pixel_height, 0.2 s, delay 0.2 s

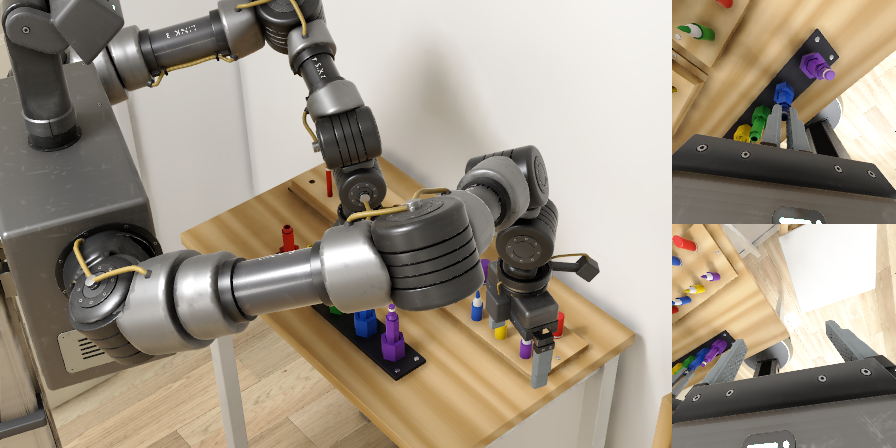R 195 1103 1062, 0 100 0, 35 0 -94, 110. L -12 1205 1313, 0 100 0, -38 0 -92, 9. Base. Camera 1316, -3 64 77, 100 5 0

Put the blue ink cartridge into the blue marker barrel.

R517348213 L363283111500499500515 B500500500
